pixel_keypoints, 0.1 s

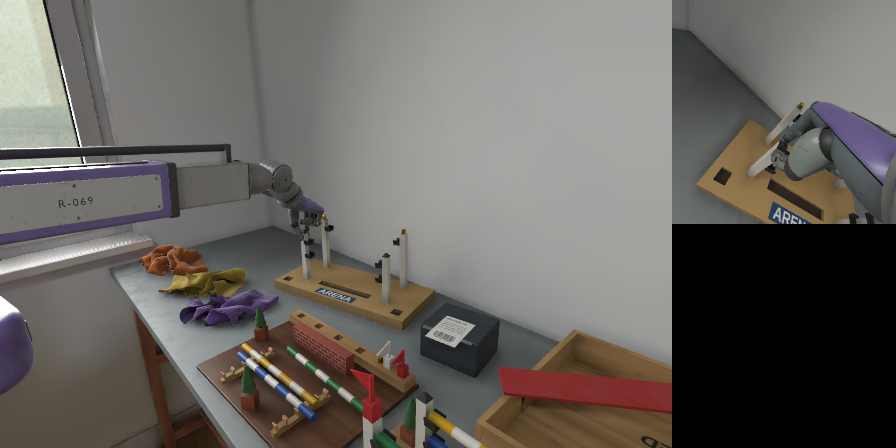R -88 29 1087, 1 91 42, 59 -34 73, 0, tips 16 37 122, 16 61 122, 7 32 70, -8 28 65, -17 31 57. Base. Camera 512, -4 -95 -30

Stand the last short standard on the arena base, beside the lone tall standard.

R465456501465518501470514501t502517493i502488497m500500501r500501499l501500501 B500500500
